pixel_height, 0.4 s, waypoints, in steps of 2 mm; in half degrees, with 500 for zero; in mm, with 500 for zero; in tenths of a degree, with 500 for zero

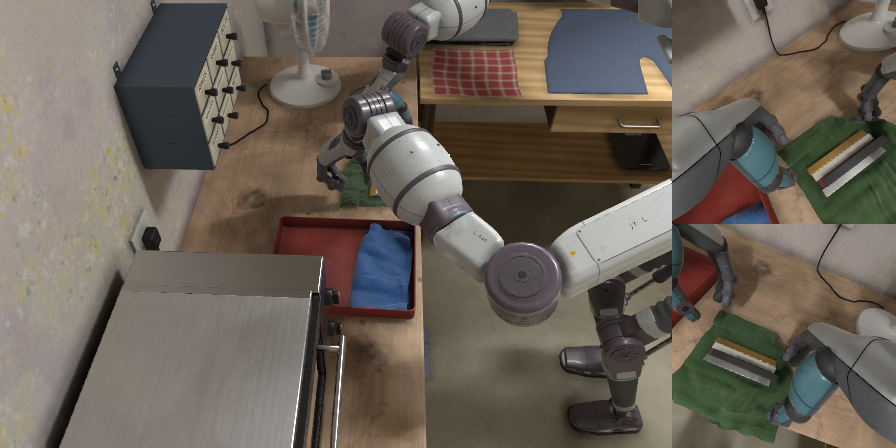R 93 970 1193, 34 91 -25, -92 38 12, 84, tips 21 6 153, 30 110 155, 6 110 154. L 1 956 1012, 31 95 7, 92 -28 -27, 46, tips 22 -25 153, 30 -91 154, 6 -91 154. Base. Camera 1855, -3 74 67, 100 4 0

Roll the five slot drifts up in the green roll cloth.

R383134440500503503483t500512500i500492500m500492500 L353178450500500500501t500500500i500500500m500500500 B500500500
